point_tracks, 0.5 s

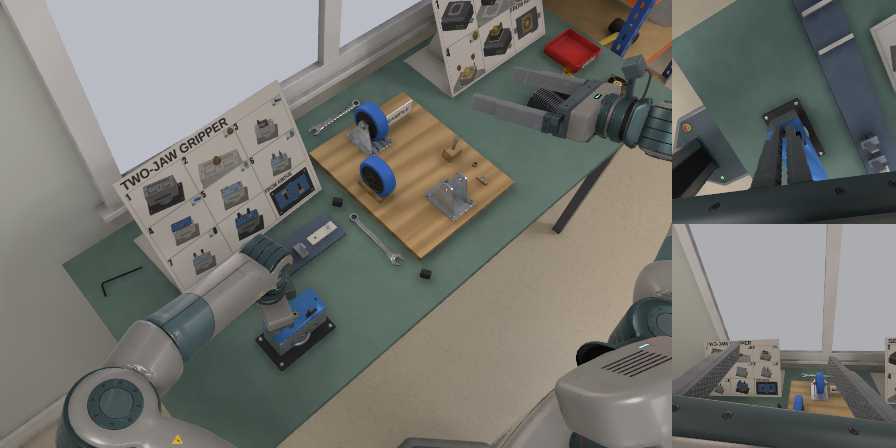R 270 -222 974, -76 -35 54, 64 -46 61, 128. L -122 197 1150, -4 53 85, -38 -79 48, 7. Base. Camera 1212, 4 -53 -85
0: (572.5, 105.6, 0.909)
1: (478.0, 102.8, 0.929)
2: (521.3, 73.2, 1.019)
10: (268.3, 298.8, 1.048)
11: (269.4, 319.1, 1.156)
12: (274.1, 331.3, 1.143)
base: (0.000, 0.000, 0.000)

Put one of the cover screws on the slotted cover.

0: (572.6, 105.7, 0.909)
1: (478.1, 102.9, 0.929)
2: (521.4, 73.2, 1.019)
10: (268.5, 301.6, 1.058)
11: (270.1, 323.2, 1.164)
12: (273.6, 332.2, 1.154)
